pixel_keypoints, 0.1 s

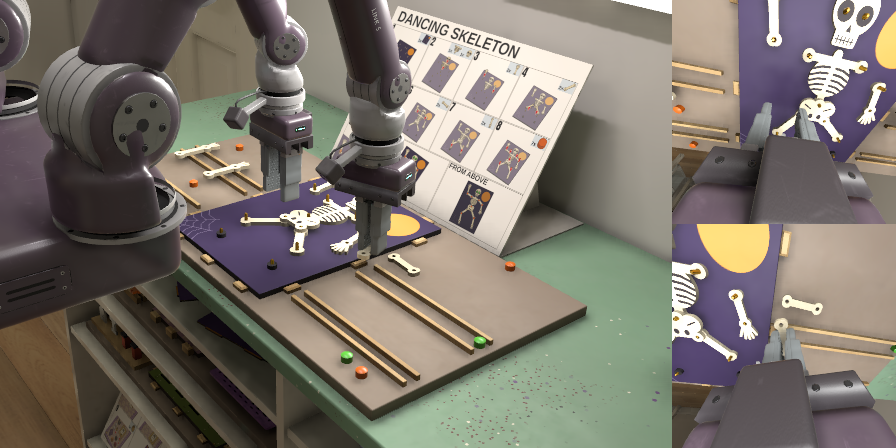R 49 24 1159, -2 89 45, 85 25 -47, 9. L -83 -56 1288, -3 89 45, 61 37 -70, 36. Base. Camera 610, 2 -89 -46

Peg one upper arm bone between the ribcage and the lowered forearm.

R534374532523492527537495535 L423313535435433533414414535 B500500500
